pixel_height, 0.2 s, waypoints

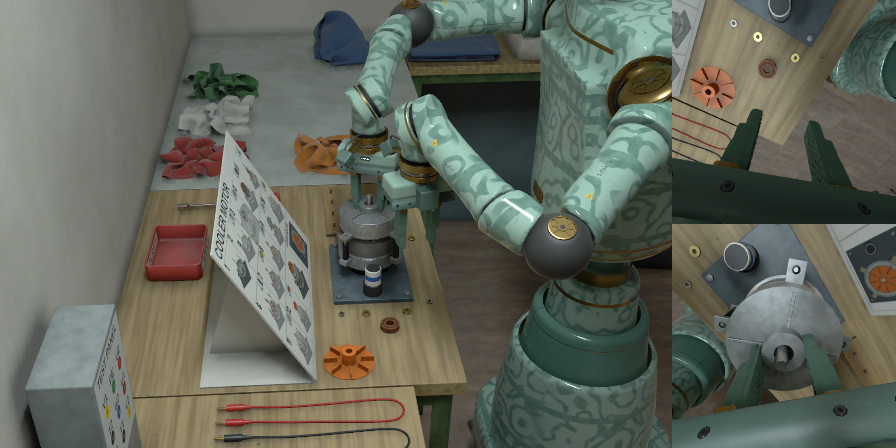R 57 798 1343, 1 100 -1, -95 1 32, 37. L 129 750 1150, 0 100 0, 95 0 32, 42. Base. Camera 946, 0 53 85, 100 1 0

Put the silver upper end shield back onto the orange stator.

R368205143500500500490 L415236196 B500500500
